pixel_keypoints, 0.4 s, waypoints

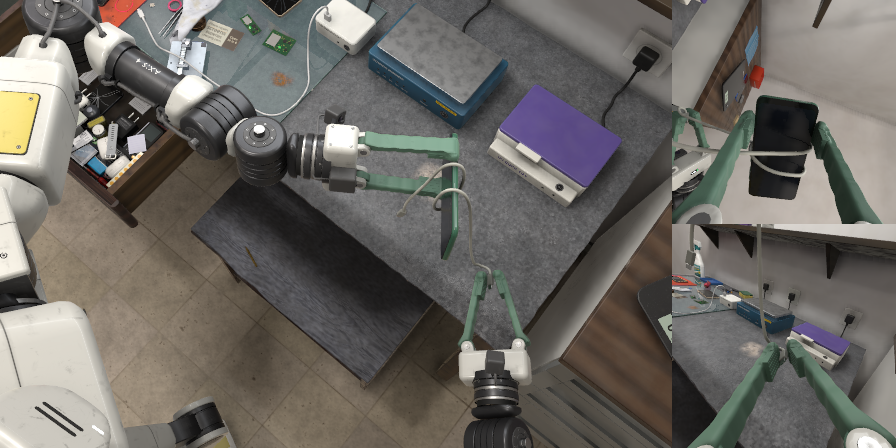R 246 90 995, 7 -89 45, 92 -12 -37, 9. L 145 -75 862, 99 10 -2, 3 -51 -86, 75. Camera 1416, -2 -34 -94

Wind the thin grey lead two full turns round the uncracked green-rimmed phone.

R570689489567578487581581499 L555412501649396505635451496
